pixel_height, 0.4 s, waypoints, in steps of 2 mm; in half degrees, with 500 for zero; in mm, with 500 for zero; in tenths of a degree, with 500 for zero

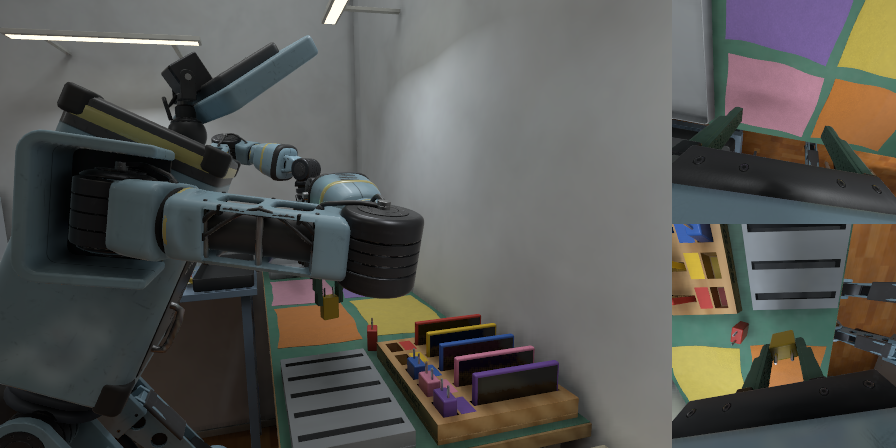R -23 249 728, -1 100 1, -91 0 -41, 33. L -91 193 1152, 0 100 0, 20 0 -98, 110. Base. Camera 1176, 0 13 99, 100 3 0

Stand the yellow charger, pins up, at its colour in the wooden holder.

R352300464500445499496 L308235492 B500500500
